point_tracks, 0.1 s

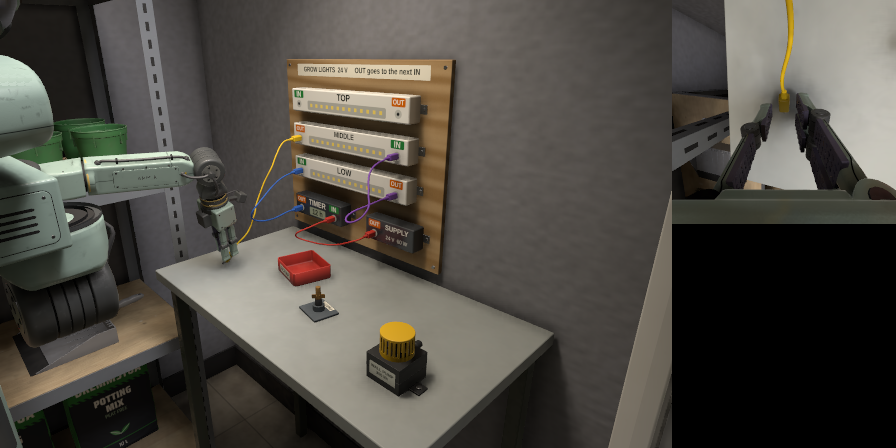R -287 62 1196, 2 78 63, 71 43 -55, 28. Base. Camera 1323, -2 -94 -35
0: (215.7, 210.0, 1.121)
1: (218.6, 242.8, 1.209)
2: (229.4, 251.4, 1.182)
base: (0.000, 0.000, 0.000)

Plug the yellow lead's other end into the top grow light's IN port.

0: (218.1, 211.9, 1.129)
1: (220.9, 244.4, 1.218)
2: (231.7, 252.9, 1.191)
